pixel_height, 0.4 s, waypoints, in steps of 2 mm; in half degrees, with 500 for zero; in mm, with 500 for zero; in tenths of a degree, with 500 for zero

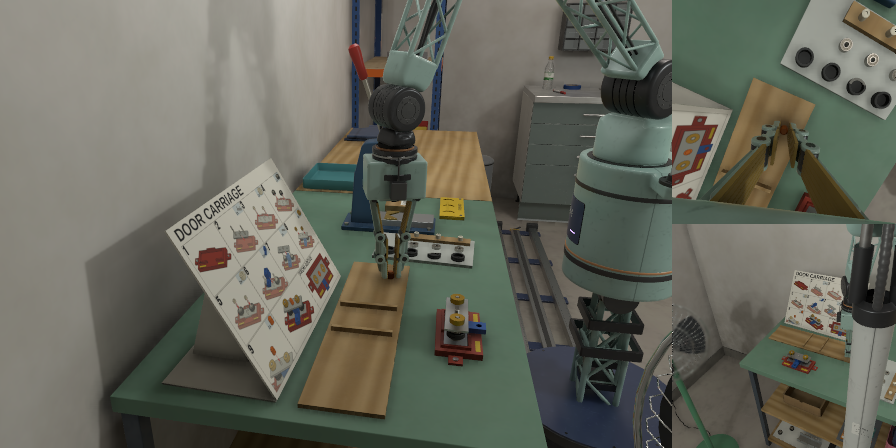R 115 501 1038, 0 100 0, 100 0 7, 15. Base. Camera 1338, 0 36 93, 100 1 0

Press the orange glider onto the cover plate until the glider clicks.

R391261423501500500492 B500500500
